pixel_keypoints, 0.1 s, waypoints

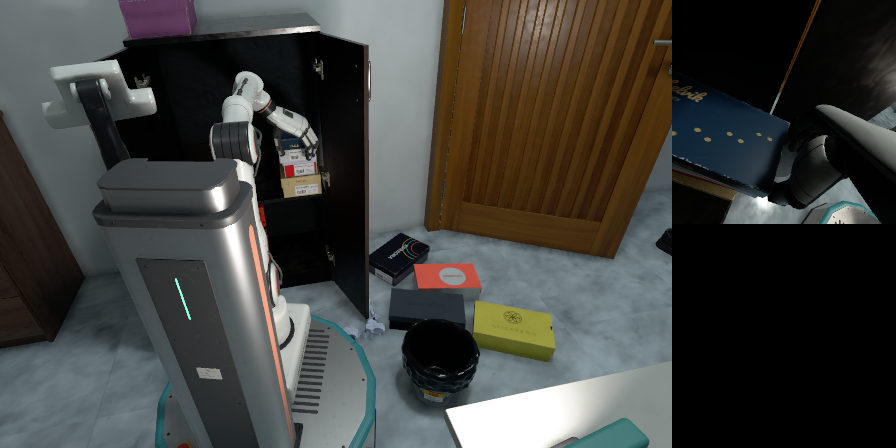R -150 -266 1485, -1 70 71, 100 -4 6, 72, tips 21 20 177, 30 113 178, 6 113 178, -18 114 173, -39 117 155. Base. Camera 1315, -5 -83 -56

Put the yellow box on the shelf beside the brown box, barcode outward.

R457345510449388510471386508t500501500i500499500m500500500r500500500l500501500 B500500500
